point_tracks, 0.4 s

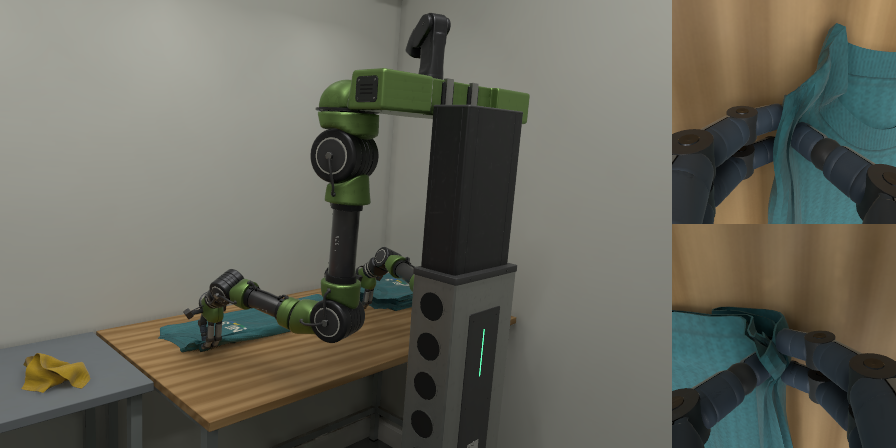R 77 300 2033, -24 92 32, 70 39 -60, 0, tips 0 -11 144, 12 3 146, -12 4 146. L -374 342 1622, -21 91 35, -57 -41 71, 1, tips 0 11 145, 12 -7 147, -12 -7 146. Base. Camera 1449, 5 -99 -16
0: (364.7, 276.4, 1.995)
1: (354.2, 304.3, 2.039)
2: (358.1, 307.0, 2.027)
3: (0.000, -0.011, 0.144)
4: (0.012, 0.003, 0.146)
5: (-0.012, 0.004, 0.146)
10: (211.2, 305.6, 1.579)
11: (204.3, 339.2, 1.629)
12: (207.4, 343.3, 1.614)
13: (0.000, 0.011, 0.145)
14: (0.012, -0.007, 0.147)
15: (-0.012, -0.007, 0.146)
base: (0.000, 0.000, 0.000)

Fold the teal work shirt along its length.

0: (366.3, 278.6, 1.989)
1: (355.8, 306.6, 2.034)
2: (359.8, 309.2, 2.022)
3: (0.000, 0.018, 0.127)
4: (0.012, -0.020, 0.132)
5: (-0.012, -0.019, 0.132)
10: (212.8, 308.9, 1.574)
11: (206.0, 342.6, 1.624)
12: (208.8, 346.5, 1.610)
13: (0.000, -0.019, 0.126)
14: (0.012, 0.019, 0.132)
15: (-0.012, 0.016, 0.133)
